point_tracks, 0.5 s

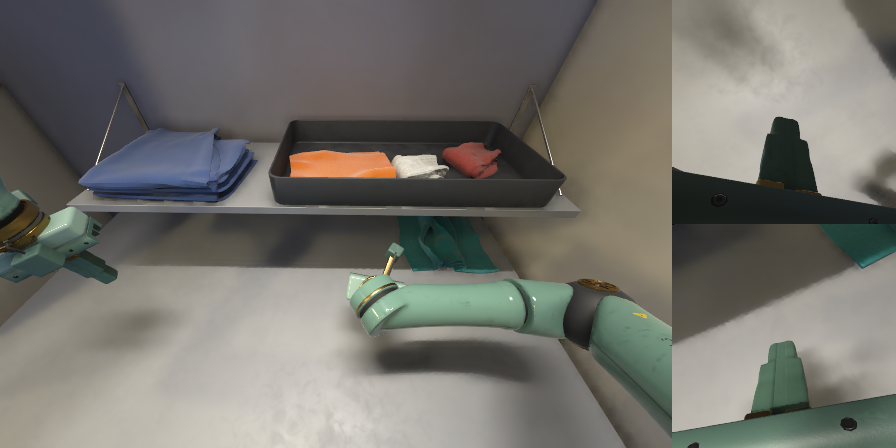R 88 138 573, 10 7 99, 98 16 -12, 0. L -397 87 419, 18 62 76, 85 -49 20, 0. Base. Head 0 43. Camera 581, 0 -73 -68
0: (375.6, 292.1, 0.453)
1: (368.2, 280.7, 0.574)
2: (376.7, 282.3, 0.571)
10: (25.3, 232.5, 0.328)
11: (111.4, 270.5, 0.421)
12: (99.4, 276.7, 0.417)
base: (0.000, 0.000, 0.000)
head: (0.001, 0.752)

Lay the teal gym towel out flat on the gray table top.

0: (389.1, 285.0, 0.483)
1: (379.2, 271.6, 0.603)
2: (387.3, 272.9, 0.602)
10: (25.6, 232.2, 0.328)
11: (111.5, 270.4, 0.421)
12: (99.5, 276.5, 0.417)
